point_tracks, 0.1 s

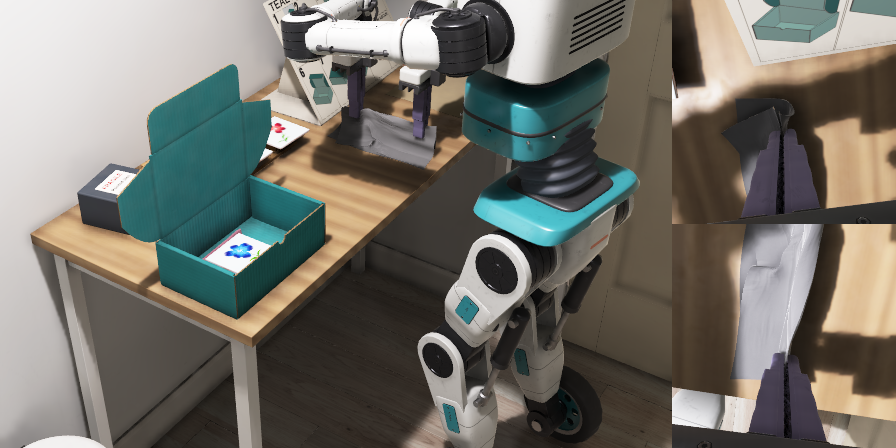R 183 -203 2138, 0 83 56, 54 -47 69, 2. L 45 -254 2212, 0 82 57, 54 -48 69, 2. Base. Camera 1106, 0 -82 -57
0: (422.3, 79.2, 2.071)
1: (416.9, 131.6, 2.131)
2: (421.8, 127.4, 2.146)
10: (355.7, 60.6, 2.143)
11: (357.8, 107.7, 2.219)
12: (352.6, 111.7, 2.204)
base: (0.000, 0.000, 0.000)

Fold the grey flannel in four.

0: (425.0, 81.8, 2.086)
1: (419.8, 133.6, 2.147)
2: (424.2, 129.8, 2.160)
10: (359.0, 63.7, 2.159)
11: (360.7, 110.4, 2.234)
12: (356.1, 114.0, 2.221)
